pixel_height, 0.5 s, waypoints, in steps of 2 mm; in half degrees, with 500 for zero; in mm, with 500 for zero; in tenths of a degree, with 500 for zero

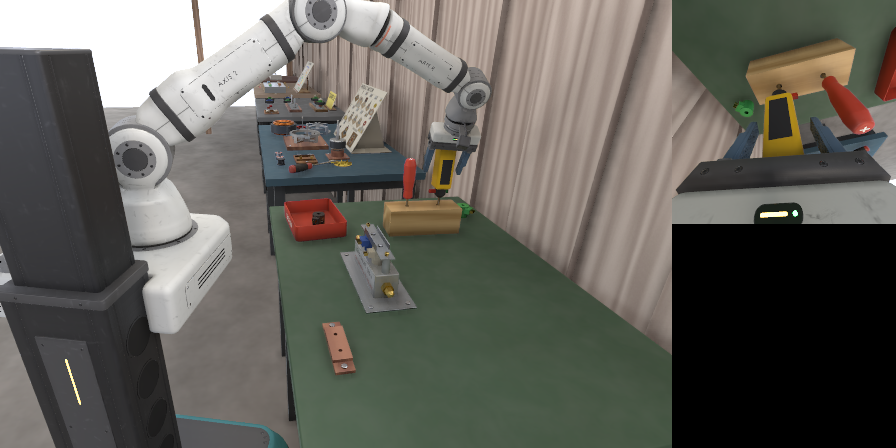R 279 290 1013, -6 91 41, -100 -6 -1, 74. Base. Camera 1310, 1 41 91, 100 -2 0

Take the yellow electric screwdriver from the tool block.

R444156525452485489500 B500500500
